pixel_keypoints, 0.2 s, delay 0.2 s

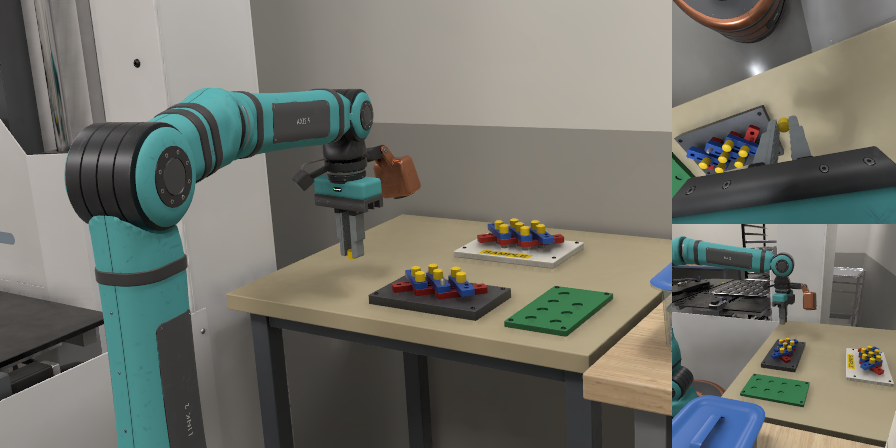R 27 41 1676, 8 96 25, -73 -12 67, 15. Camera 549, -8 -96 -25

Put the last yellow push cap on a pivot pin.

R577436465587545469577543462
